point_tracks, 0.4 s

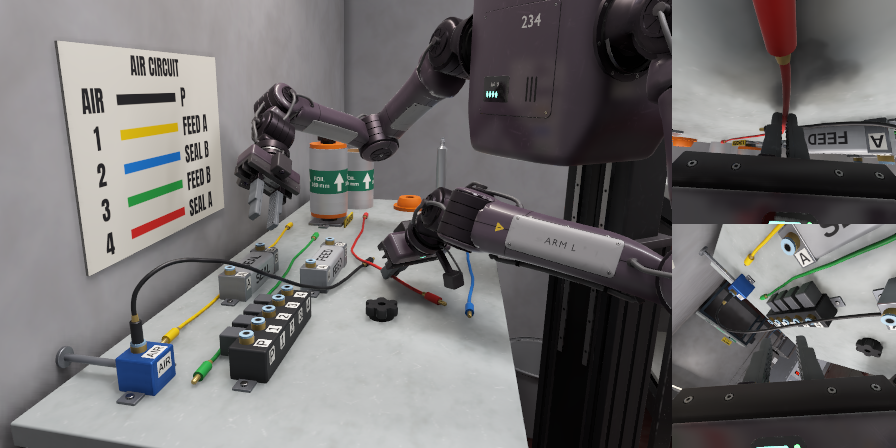R -119 -12 864, 0 77 -63, 70 45 56, 27. L 100 87 969, -35 50 79, -88 12 -47, 5. Base. Camera 356, -1 -97 -26
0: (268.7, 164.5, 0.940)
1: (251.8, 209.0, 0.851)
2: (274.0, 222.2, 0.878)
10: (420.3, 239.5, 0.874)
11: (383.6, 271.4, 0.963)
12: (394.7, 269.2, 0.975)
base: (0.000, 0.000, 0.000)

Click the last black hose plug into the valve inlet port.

0: (269.2, 164.2, 0.940)
1: (252.3, 208.6, 0.851)
2: (274.5, 221.9, 0.877)
10: (422.8, 223.0, 0.853)
11: (396.1, 255.0, 0.954)
12: (406.4, 254.1, 0.959)
